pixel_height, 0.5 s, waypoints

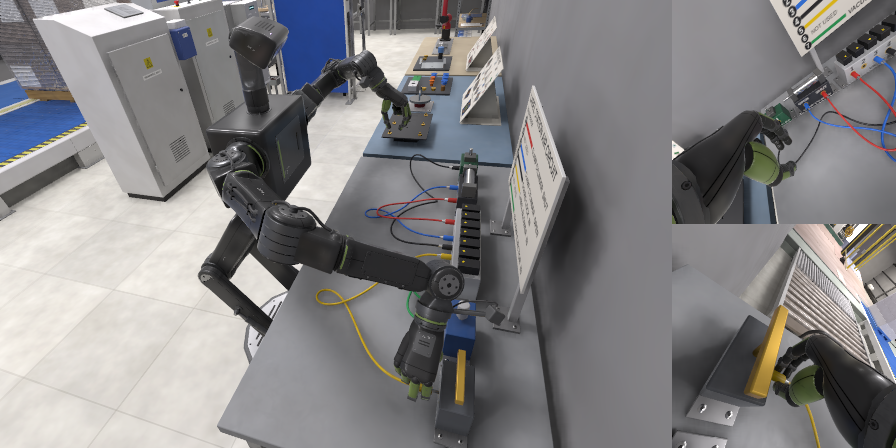R 116 693 360, -4 100 2, -44 0 -90, 10, tips 15 33 124, 24 58 125, 6 58 125, -10 43 56, -22 42 51. L 164 500 1175, -1 100 0, -97 -1 23, 24, tips 14 -27 124, 24 -67 125, 6 -67 126, -10 -40 66, -21 -40 59. Base. Camera 749, -5 61 79, 100 8 0

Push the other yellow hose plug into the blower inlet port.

R424386055500500500490t504523492i497487496m500490495r500500500l500500500 L394124248500500500499t500500500m500500500r500500499l500500499 B500500500
